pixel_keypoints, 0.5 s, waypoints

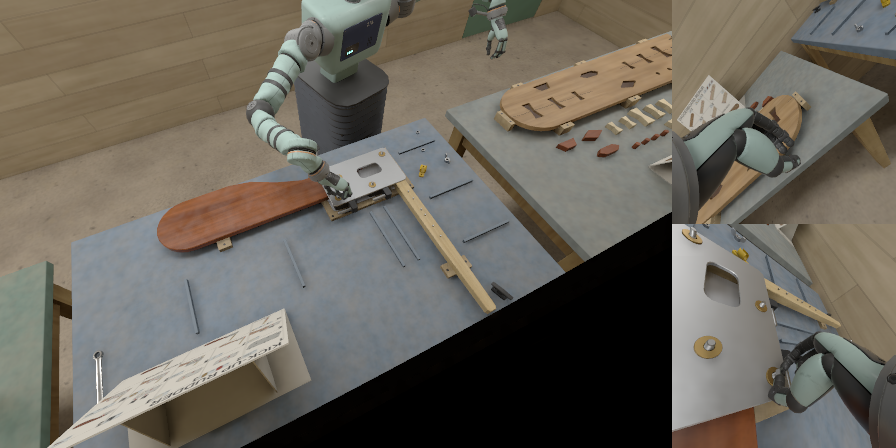R 9 -83 978, 3 51 86, 94 29 -20, 3, tips 15 28 90, 16 49 91, 5 38 52. L 589 -644 1185, 3 52 85, -46 -75 48, 12, tips 13 -27 104, 18 -52 105, 3 -52 105. Base. Camera 845, -3 -52 -85

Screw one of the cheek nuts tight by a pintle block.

R501423505499459504503461505t501506497i501494497m500500500 L667195500649242502657250498t500500500i500500500m500500500 B500501500
